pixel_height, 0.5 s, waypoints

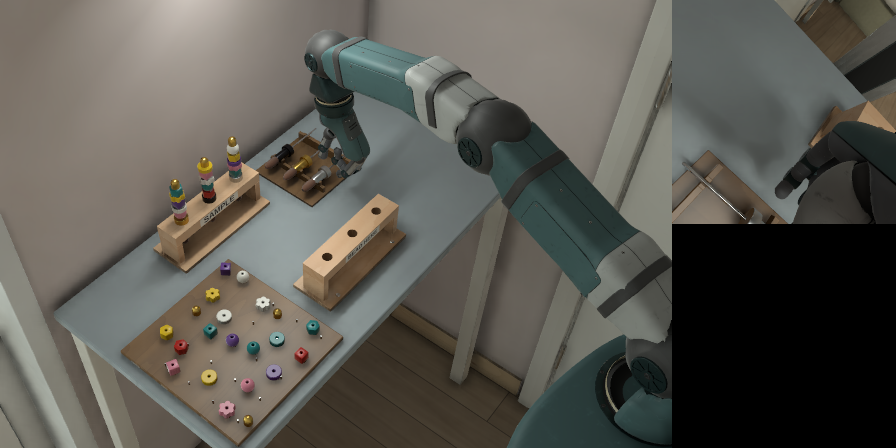R 10 1028 1078, -38 89 26, 68 45 -57, 16, tips 15 25 125, 15 69 125, 6 43 75. Base. Camera 1090, 1 74 67, 100 -2 0

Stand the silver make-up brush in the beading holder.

R325169032500500500501t500500500i500500500m500500500 B500500500
